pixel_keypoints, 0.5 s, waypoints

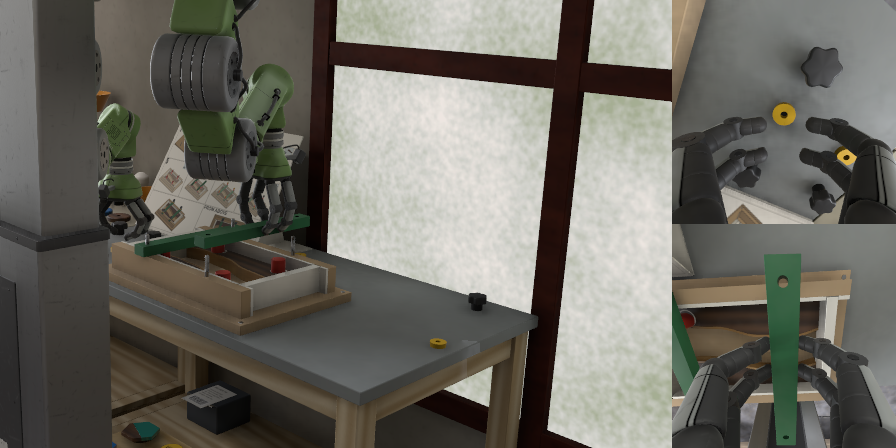R -132 0 1670, -4 97 25, 71 20 -67, 25, tips 18 -20 146, 18 21 146, -18 21 146, -18 -20 146. L -477 32 1968, -4 97 24, -97 -9 21, 38, tips 18 29 133, 18 -25 130, -18 -25 130, -18 25 130. Base. Camera 1333, 4 -97 -24

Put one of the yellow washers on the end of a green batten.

R429413500422504496432508503t500509497i500487496m500487496r500512496 L284449501275525501297529502t500497498i500500500m500500500r500500500
